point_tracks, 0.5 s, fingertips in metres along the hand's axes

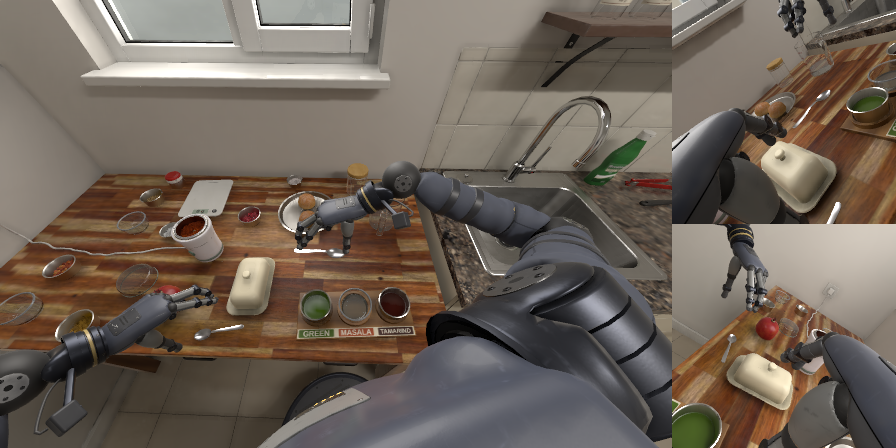R -28 50 520, -29 74 60, -95 -18 -25, 94, tips 15 -8 124, 24 101 126, 7 101 125, -10 40 66, -21 39 59. L -301 207 475, 30 44 85, -49 83 -25, 95, tips 15 8 124, 24 -102 125, 6 -102 125, -10 -40 66, -21 -39 60. Base. Head -28 50. Camera 670, 0 -64 -77
0: (338.6, 203.4, 0.448)
1: (346.1, 248.3, 0.535)
2: (298.5, 240.8, 0.506)
3 thumb: (0.015, -0.008, 0.124)
4 index: (0.024, 0.101, 0.126)
5 middle: (0.007, 0.101, 0.125)
6 ring: (-0.010, 0.040, 0.066)
7 little: (-0.021, 0.039, 0.059)
10: (132.0, 316.3, 0.373)
11: (174.1, 347.6, 0.460)
12: (209.8, 296.2, 0.490)
13 thumb: (0.015, 0.008, 0.124)
14 index: (0.024, -0.102, 0.125)
15 middle: (0.006, -0.102, 0.125)
16 ring: (-0.010, -0.040, 0.066)
17 little: (-0.021, -0.039, 0.060)
base: (0.000, 0.000, 0.000)
head: (-0.497, 0.876)

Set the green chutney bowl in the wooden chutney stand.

0: (343.0, 206.2, 0.451)
1: (347.3, 249.8, 0.539)
2: (300.7, 239.5, 0.512)
3 thumb: (0.015, -0.007, 0.125)
4 index: (0.024, 0.102, 0.126)
5 middle: (0.007, 0.102, 0.125)
7 little: (-0.021, 0.040, 0.059)
10: (132.0, 316.2, 0.373)
11: (174.1, 347.5, 0.460)
12: (209.7, 296.2, 0.490)
17 little: (-0.022, -0.039, 0.060)
head: (-0.494, 0.876)
